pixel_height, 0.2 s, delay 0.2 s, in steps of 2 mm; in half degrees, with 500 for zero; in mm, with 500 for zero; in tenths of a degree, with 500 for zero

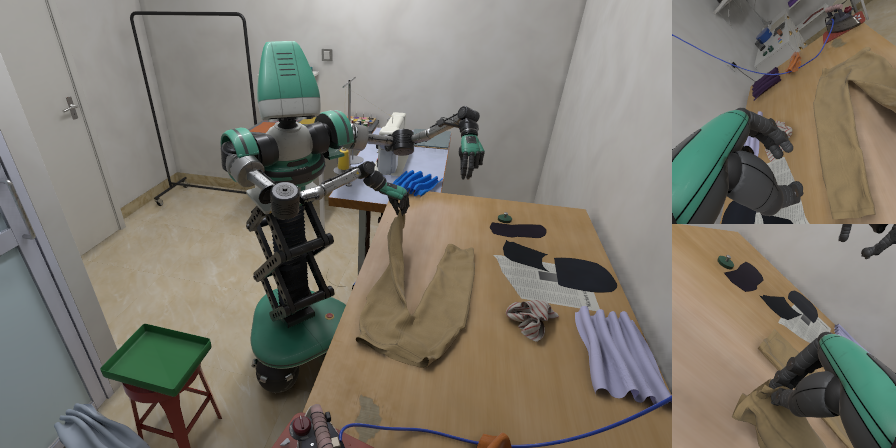R 236 764 1389, 19 98 -1, 98 -19 -12, 0, tips 14 40 126, 23 51 126, 7 52 127, -10 43 56, -22 42 51. L 455 604 1372, -2 98 -17, 7 17 98, 35, tips 15 -22 124, 23 -71 126, 6 -72 125, -10 -40 66, -22 -39 59. Base. Camera 1731, -1 51 86, 100 1 0

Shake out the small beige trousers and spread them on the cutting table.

R399205497500502502500t505536483i496482492m497480488r500500500l500500500 L463173564500500500501t500500500i500500500m500499500r500500500l500500499 B500500500
